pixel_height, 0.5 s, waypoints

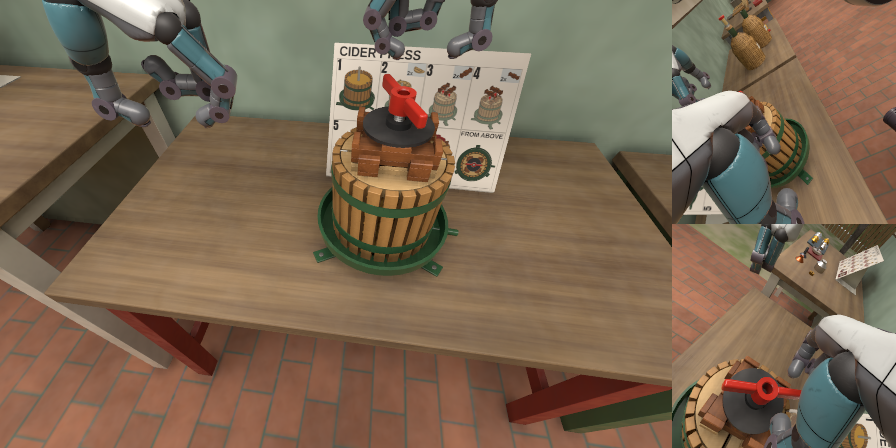R 112 147 402, 6 100 0, -99 6 10, 30, tips 24 23 134, 24 93 136, 9 54 88. L -170 170 284, 0 100 0, -100 0 3, 30, tips 24 -23 134, 24 -93 136, 9 -55 93. Base. Camera 504, 0 76 65, 100 0 0

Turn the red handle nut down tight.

R433052359499500491499t500501500i500500500m500501504 L177123335500500500499t500500500i500500500m500500500 B501499500
